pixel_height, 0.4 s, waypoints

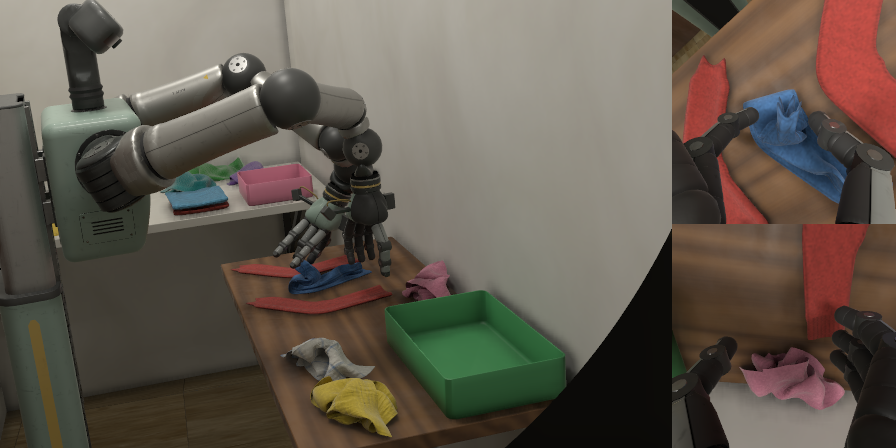R 19 585 1752, 0 100 0, -41 0 91, 89, tips 0 -54 145, 23 53 146, 0 53 147, -23 53 147. L -126 623 1927, -51 86 1, 41 23 88, 46, tips 0 32 145, 23 -102 129, 0 -31 147, -23 -103 129. Base. Camera 686, -3 27 96, 100 9 0

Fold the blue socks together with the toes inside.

R372260101500500500501t500500500i500500500m500500500r500500500 L305249082500500500509t500504500m500496500r500500500 B500500500
